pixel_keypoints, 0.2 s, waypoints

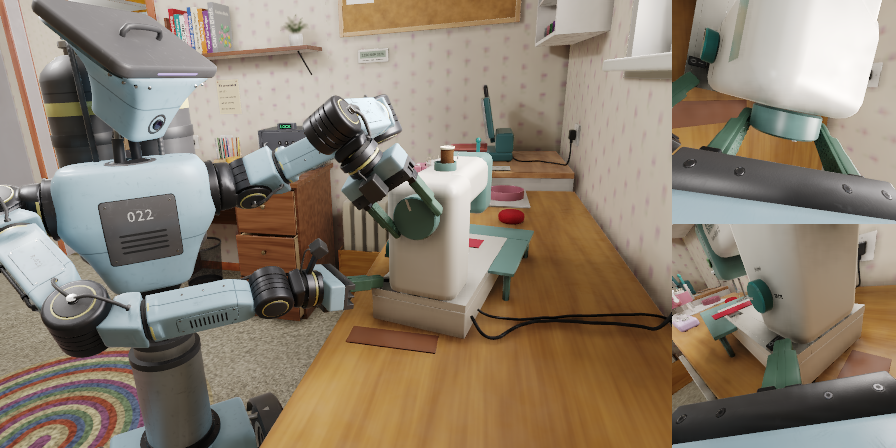R 77 110 865, 91 -4 41, 41 26 -88, 0. L 132 -8 756, 67 70 27, 69 -44 -58, 76. Camera 1210, -5 -95 -30

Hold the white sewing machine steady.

R481597500535586503541594497 L528417504595474504559509492
